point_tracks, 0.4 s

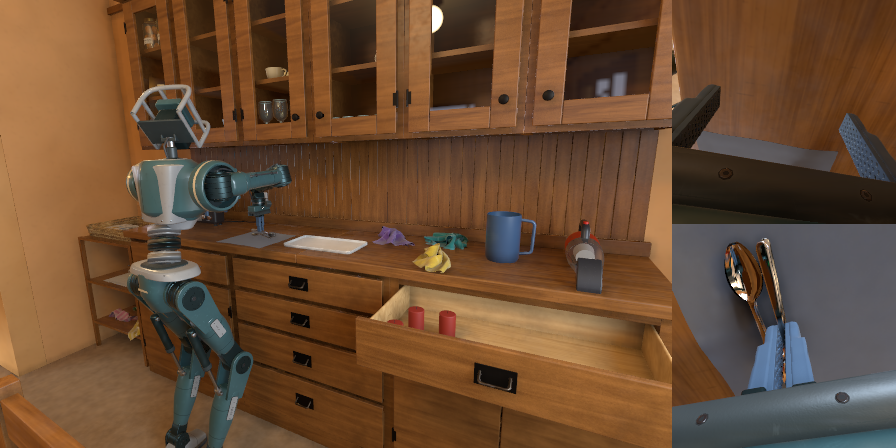R -376 24 1825, 3 98 20, -53 18 -83, 5. L -624 -64 1910, 4 98 20, 54 -19 82, 110. Base. Camera 599, -3 -98 -20
0: (257.8, 204.0, 1.801)
1: (261.3, 227.3, 1.835)
2: (257.8, 228.3, 1.815)
10: (212.9, 187.7, 1.886)
11: (225.1, 208.8, 1.964)
12: (205.0, 212.8, 1.857)
base: (0.000, 0.000, 0.000)

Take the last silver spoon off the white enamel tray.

0: (258.3, 206.1, 1.802)
1: (261.8, 229.4, 1.836)
2: (258.3, 230.4, 1.815)
